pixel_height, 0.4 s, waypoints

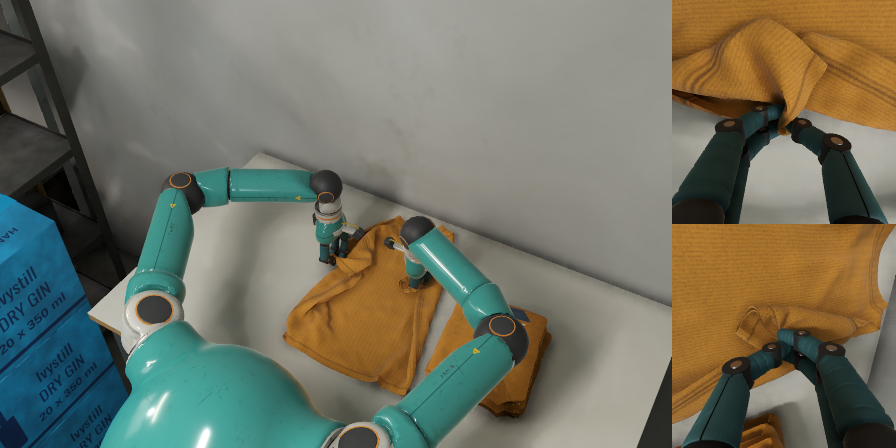R 130 1295 1154, 8 93 35, 47 -35 81, 0, tips 0 1 144, 12 1 146, -12 1 146. L -66 1308 1232, 3 100 5, -50 6 -86, 0, tips 0 6 146, 12 -7 147, -12 -6 148. Camera 1327, -3 70 72, 100 5 0

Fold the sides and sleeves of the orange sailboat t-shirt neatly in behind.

R420274036499498501500t500525483i500479488m500479488 L333256020500502499500t500469479i500524487m500526485
